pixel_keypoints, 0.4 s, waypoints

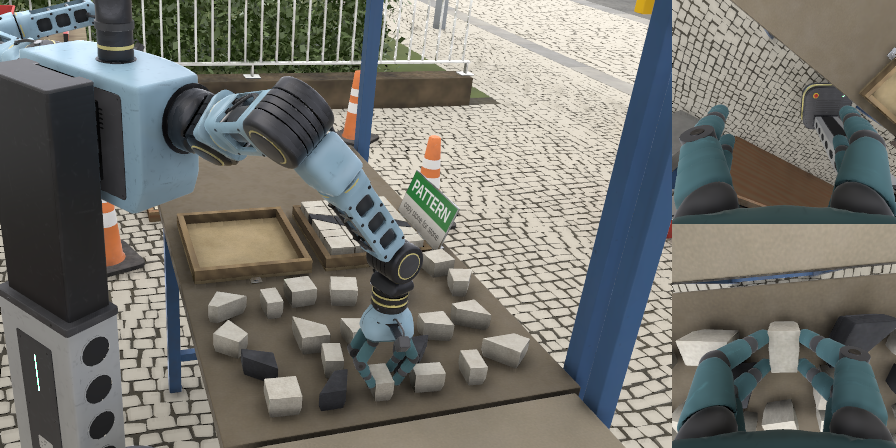R 76 250 1254, -7 90 43, -97 4 -25, 27, tips 19 -21 130, 19 22 130, -19 22 130, -19 -22 130. L -537 -304 1817, -7 90 44, 80 31 -52, 112, tips 19 66 131, 19 -66 131, -19 -66 131, -19 66 131. Base. Camera 1646, 7 -90 -44

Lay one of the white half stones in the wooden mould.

R546577505548667504530670506t500513496i500479492m500479492r500521492 L277240500 B500500500
